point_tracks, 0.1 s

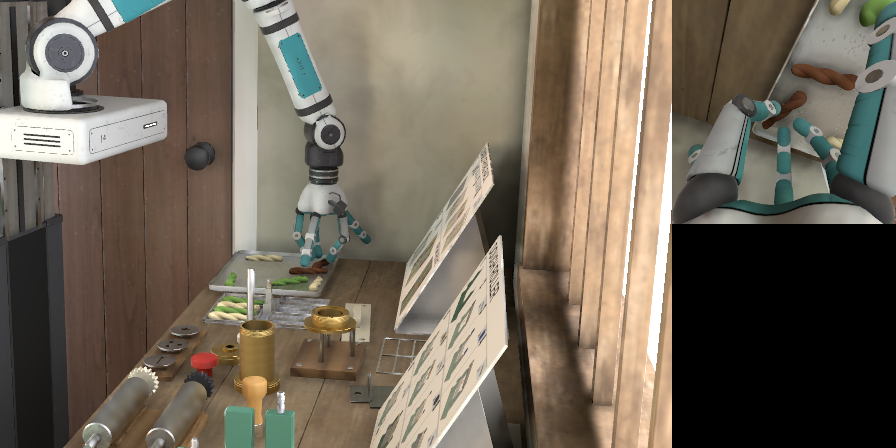R -29 60 2175, -3 97 24, -83 -15 53, 25, tips 0 -21 146, 113 -37 129, 12 16 146, -12 17 147, -112 -36 130. Base. Camera 1423, 2 -97 -24
0: (322.2, 195.2, 2.147)
1: (330.0, 254.6, 2.164)
2: (311.8, 250.8, 2.187)
3: (0.000, -0.021, 0.146)
4: (0.113, -0.037, 0.129)
5: (0.012, 0.016, 0.146)
6: (-0.012, 0.017, 0.147)
7: (-0.112, -0.036, 0.130)
base: (0.000, 0.000, 0.000)

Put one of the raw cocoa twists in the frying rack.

0: (320.0, 194.9, 2.149)
1: (327.8, 254.2, 2.166)
2: (309.7, 250.5, 2.190)
4: (0.112, -0.036, 0.129)
5: (0.011, 0.017, 0.146)
6: (-0.012, 0.016, 0.147)
7: (-0.113, -0.036, 0.129)
